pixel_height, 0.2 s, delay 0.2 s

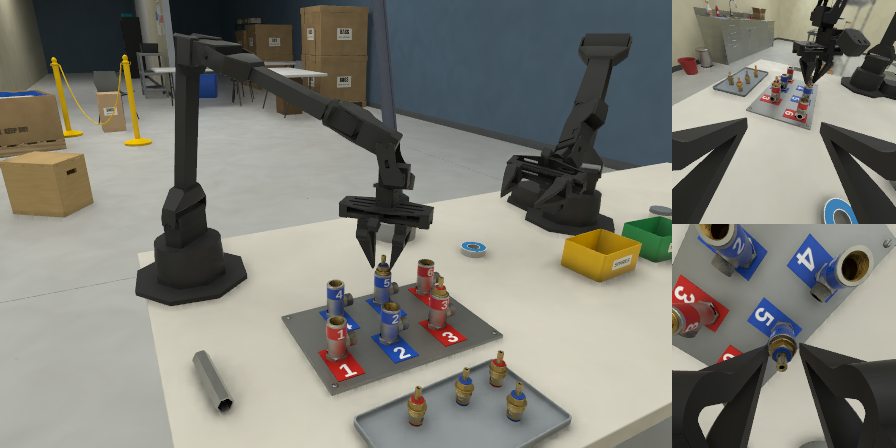R 81 352 703, 0 100 0, -93 0 37, 28. L 349 281 826, -70 37 -60, -67 -6 74, 66. Camera 440, 0 37 93, 100 0 0

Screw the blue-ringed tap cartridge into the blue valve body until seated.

R382261088500410500500 L520198159500500500500
